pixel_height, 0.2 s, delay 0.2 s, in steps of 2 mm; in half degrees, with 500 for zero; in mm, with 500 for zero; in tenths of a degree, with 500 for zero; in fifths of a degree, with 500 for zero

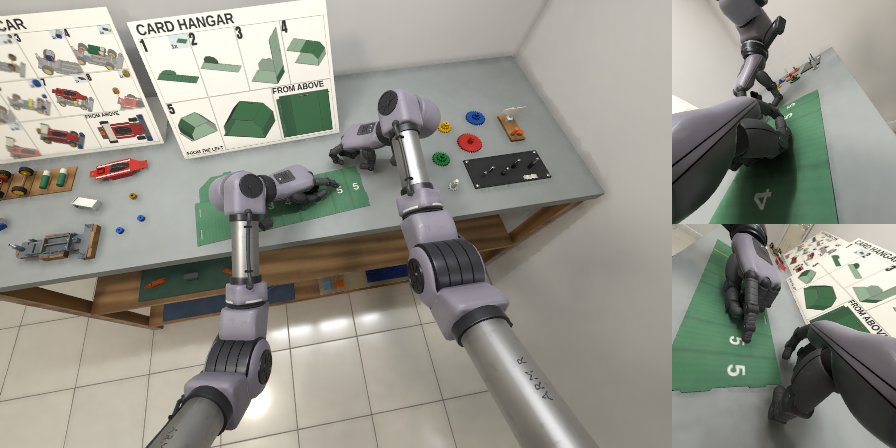R 41 615 471, -10 99 3, -95 -10 29, 24, tips 16 19 109, 23 74 110, 5 44 75, -11 40 66, -27 38 59. L -53 638 383, 36 92 14, -76 38 -53, 0, tips 32 -78 95, 26 -110 121, 5 -40 64, -11 -37 59, -27 -36 55. Base. Head -3 64. Camera 1401, 0 90 44, 100 0 0

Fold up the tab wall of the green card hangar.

R351167387500500500501t500499500i500499500m500500500r500500500l500500500 L314200379499500502500t500500500i499511504m500500500r500501501l500500500 B500500500 E500500
